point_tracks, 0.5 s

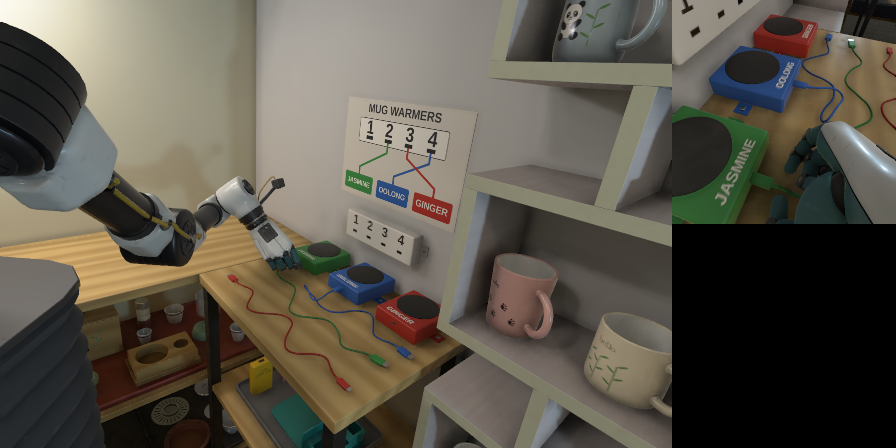R -116 101 987, 23 68 70, 61 45 -65, 13, tips 17 27 107, 17 67 108, 7 43 74, -10 40 66, -22 39 60. Base. Camera 472, 8 -93 -35
0: (274.1, 231.3, 0.903)
1: (286.8, 258.7, 0.997)
2: (293.6, 265.3, 0.976)
3: (0.017, 0.027, 0.107)
4: (0.017, 0.067, 0.108)
5: (0.007, 0.043, 0.074)
6: (-0.010, 0.040, 0.066)
7: (-0.022, 0.039, 0.060)
base: (0.000, 0.000, 0.000)

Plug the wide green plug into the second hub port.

0: (281.9, 226.2, 0.863)
1: (290.0, 260.8, 0.947)
2: (299.8, 265.7, 0.927)
3: (0.017, 0.026, 0.107)
4: (0.017, 0.068, 0.108)
7: (-0.021, 0.039, 0.059)
